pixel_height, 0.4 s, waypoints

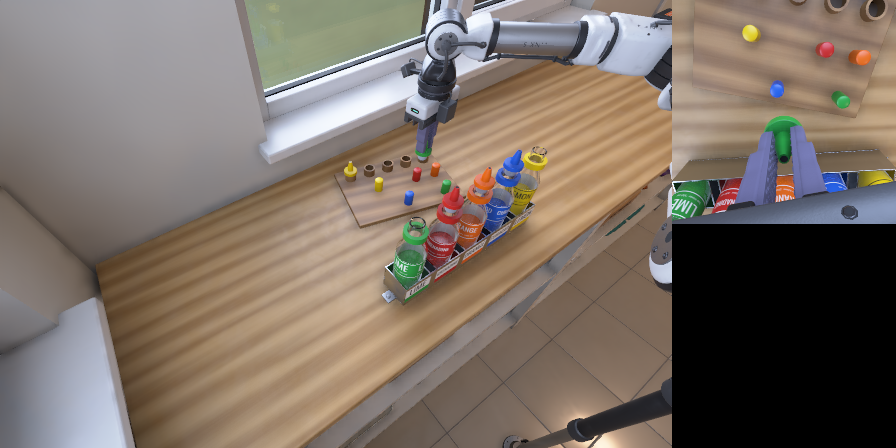R 174 463 620, 0 100 1, 73 0 68, 13. Base. Camera 661, -3 76 65, 100 4 0

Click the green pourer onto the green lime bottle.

R420158235499500500487 B500500500
